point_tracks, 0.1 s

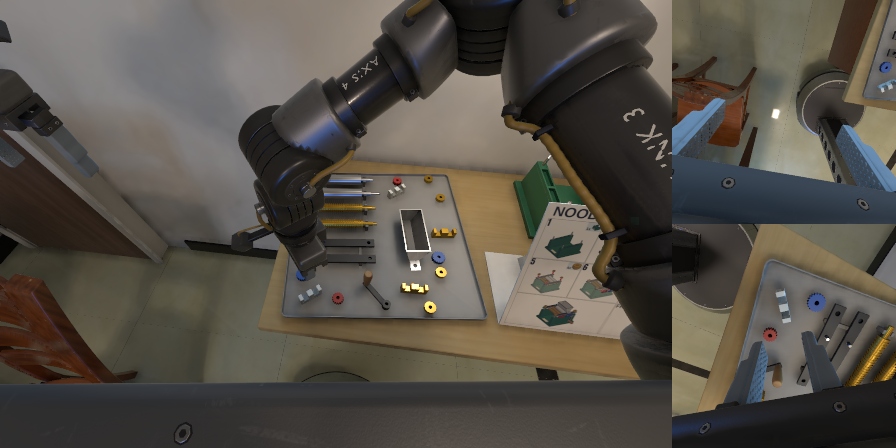R -62 79 548, 0 56 83, -52 -71 48, 35. L -402 -87 396, 0 57 82, 99 14 -10, 110. Base. Head 0 56. Camera 673, 0 -57 -82
0: (296.0, 230.1, 0.449)
1: (309.9, 275.3, 0.535)
2: (296.5, 253.0, 0.561)
10: (-49.4, 74.7, 0.297)
11: (88.9, 165.9, 0.390)
12: (6.1, 155.1, 0.402)
base: (0.000, 0.000, 0.000)
head: (-0.006, 0.970)

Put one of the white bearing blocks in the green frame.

0: (297.5, 240.8, 0.476)
1: (310.5, 282.2, 0.562)
2: (297.7, 260.6, 0.589)
10: (-49.8, 75.0, 0.297)
11: (88.4, 166.0, 0.390)
12: (5.8, 155.3, 0.403)
